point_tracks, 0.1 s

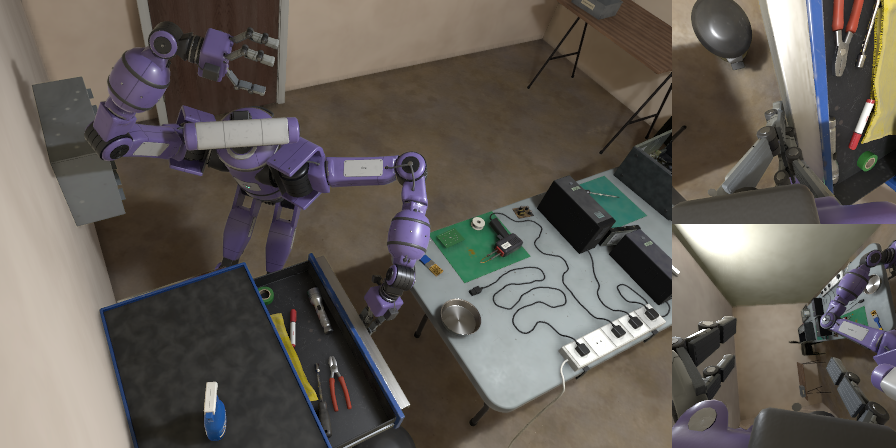R -158 -363 1262, 94 25 21, -30 40 86, 128. L 93 329 1702, -40 69 60, -80 6 -60, 0. Camera 1555, 11 -64 -76
0: (220.0, 56.7, 1.237)
1: (275.6, 51.5, 1.199)
2: (263.8, 91.5, 1.326)
10: (380.3, 302.1, 1.630)
11: (361.2, 324.8, 1.696)
12: (365.9, 323.8, 1.708)

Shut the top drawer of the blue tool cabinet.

0: (219.7, 56.8, 1.237)
1: (275.2, 51.5, 1.198)
2: (263.5, 91.6, 1.326)
10: (367.3, 307.2, 1.612)
11: (348.4, 329.9, 1.678)
12: (353.2, 328.8, 1.690)
